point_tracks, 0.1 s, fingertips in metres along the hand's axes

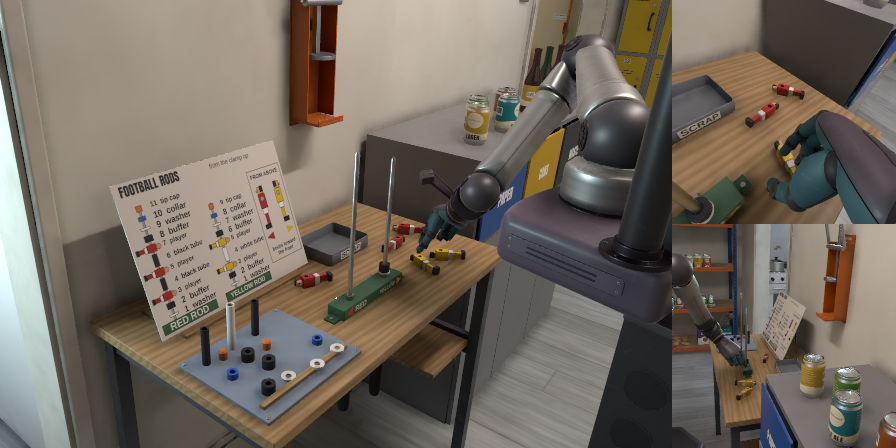R 196 44 1332, -47 76 44, 22 -39 90, 17, tips 15 24 124, 15 70 125, 7 43 74, -10 40 66, -21 39 60. Base. Camera 652, 4 -91 -41
0: (450.0, 201.4, 1.279)
1: (420.0, 245.7, 1.315)
2: (421.4, 238.9, 1.349)
3 thumb: (0.015, 0.024, 0.124)
4 index: (0.015, 0.070, 0.125)
5 middle: (0.007, 0.043, 0.074)
6 ring: (-0.010, 0.040, 0.066)
7 little: (-0.021, 0.039, 0.060)
base: (0.000, 0.000, 0.000)

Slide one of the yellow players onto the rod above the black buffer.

0: (467.9, 195.1, 1.332)
1: (439.8, 239.3, 1.361)
2: (438.6, 232.6, 1.396)
5 middle: (0.007, 0.044, 0.073)
7 little: (-0.021, 0.039, 0.059)
